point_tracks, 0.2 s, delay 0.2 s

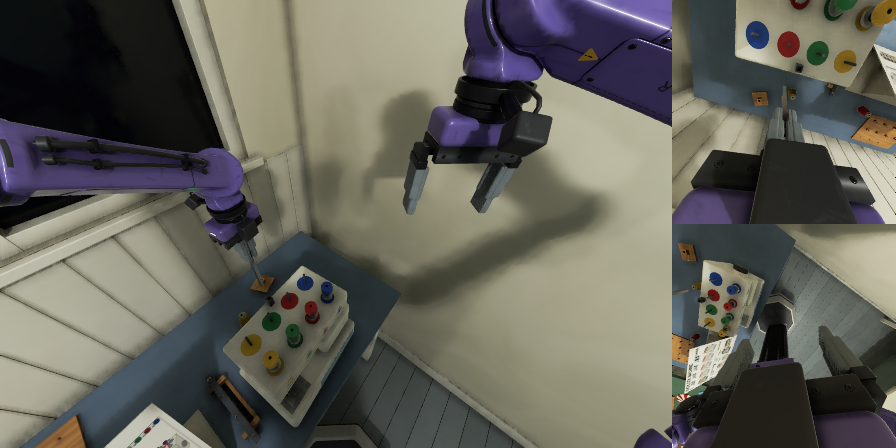R 159 -32 327, 0 73 68, 100 -2 2, 94. L -205 69 524, 0 73 69, -50 60 -63, 7. Base. Camera 1520, 0 -73 -68
0: (481.2, 113.0, 0.245)
1: (405.6, 201.4, 0.325)
2: (482.9, 200.1, 0.328)
10: (230.6, 213.5, 0.442)
11: (242.9, 256.3, 0.516)
12: (251.4, 248.5, 0.532)
base: (0.000, 0.000, 0.000)

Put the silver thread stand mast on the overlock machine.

0: (481.3, 113.1, 0.244)
1: (405.6, 201.4, 0.325)
2: (482.9, 200.1, 0.328)
10: (236.2, 221.2, 0.398)
11: (249.5, 265.9, 0.474)
12: (256.9, 259.5, 0.486)
